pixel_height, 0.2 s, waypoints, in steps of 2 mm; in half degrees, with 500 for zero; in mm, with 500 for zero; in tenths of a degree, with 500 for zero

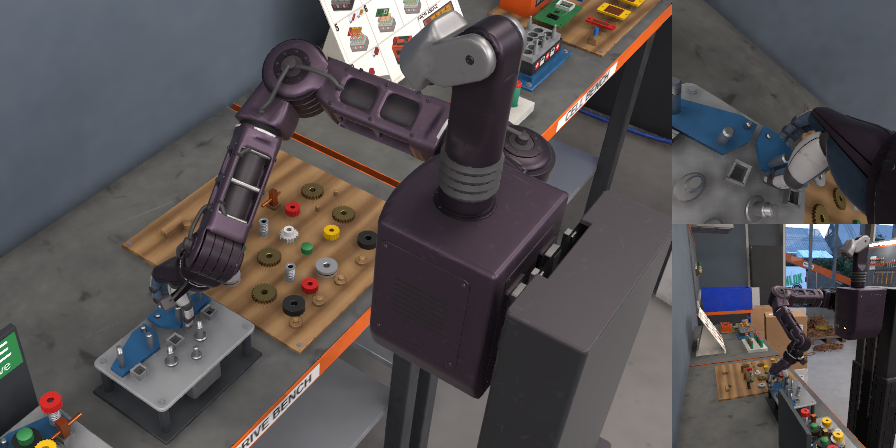R -208 1027 949, 1 100 0, -69 1 73, 41, tips 12 10 105, 19 64 106, 6 62 106, -8 36 47, -18 35 43. Base. Camera 1990, 2 67 75, 100 -3 0

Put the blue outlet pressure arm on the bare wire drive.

R174309482500500500486t500508500i500496500m500496499r500500500l500500500 B500500500
